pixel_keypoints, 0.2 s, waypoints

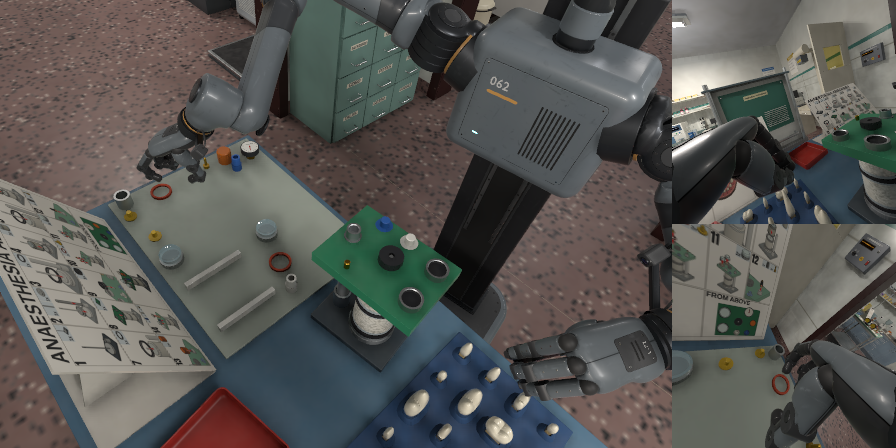R -325 -92 870, -7 63 78, -99 -15 4, 32, tips 17 13 110, 27 80 112, 6 44 75, -13 40 66. L 224 163 519, -61 37 70, 74 -5 67, 0, tips 16 -38 123, 24 -49 124, 6 -50 124, -13 -51 121. Base. Camera 723, 7 -63 -77

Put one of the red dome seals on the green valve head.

R313361536340432531317426533t500500500i501500500m500500500r500500500 L788672500t500497499i500497500m500500499r499499500 B500500500
